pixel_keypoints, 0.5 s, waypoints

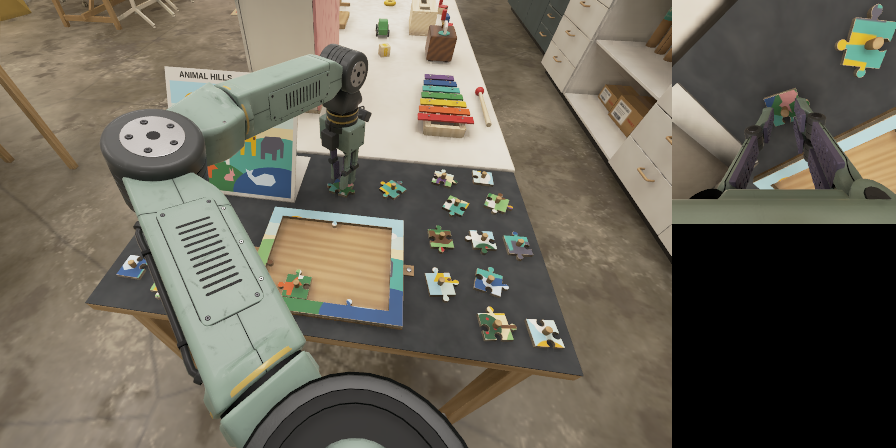R 13 -115 743, 0 66 75, 73 51 -45, 26. Base. Camera 529, 0 -66 -75

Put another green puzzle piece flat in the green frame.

R505369518501431508507437523 B500500500
